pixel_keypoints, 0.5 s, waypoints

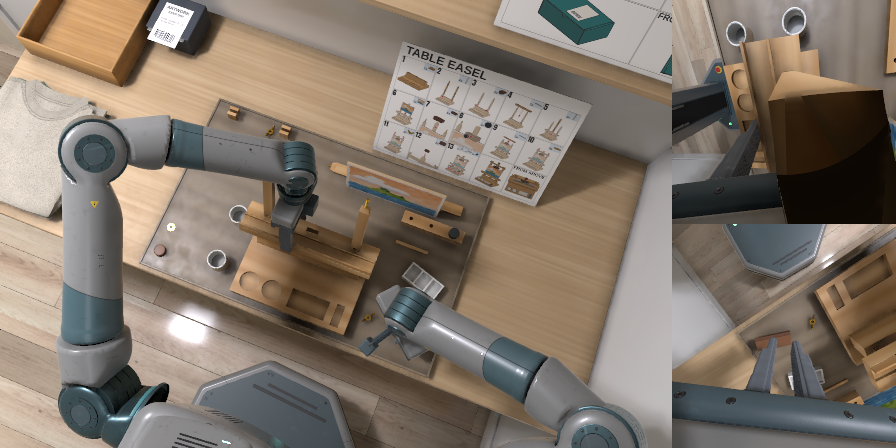R 123 220 1289, 0 28 96, -46 -85 25, 22. L -92 16 1351, -8 47 88, 36 -81 46, 68. Camera 1455, 0 -28 -96

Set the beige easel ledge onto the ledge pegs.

R565647500 L458473510463492507450536511
